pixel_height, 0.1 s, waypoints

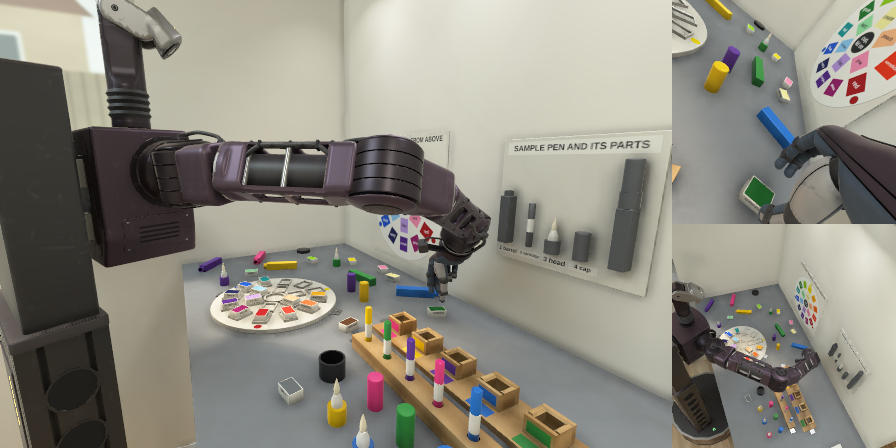R 221 293 699, 0 100 0, -2 0 100, 36, tips 13 15 104, 20 64 106, 5 64 105, -8 34 55, -18 33 50. Base. Camera 349, 0 19 98, 100 1 0

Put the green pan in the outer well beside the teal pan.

R437292054500501500501t500499500i500500500m500501500r500500499l500501498 B500500500
